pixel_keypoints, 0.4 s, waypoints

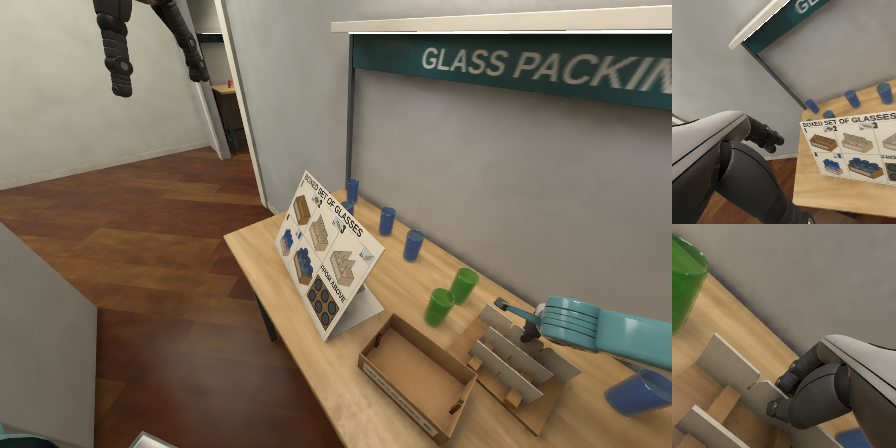R 447 262 556, 0 78 63, 80 -38 47, 0, tips 15 40 124, 21 53 125, 4 53 125. L -215 -185 299, 0 78 62, -28 60 -75, 96, tips 15 12 123, 21 -106 124, 4 -106 125. Base. Camera 616, 0 -78 -63

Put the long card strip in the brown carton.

R736595419699649430703641431t501513495i499491497m501494497 L273102496286291497363272498 B500500500
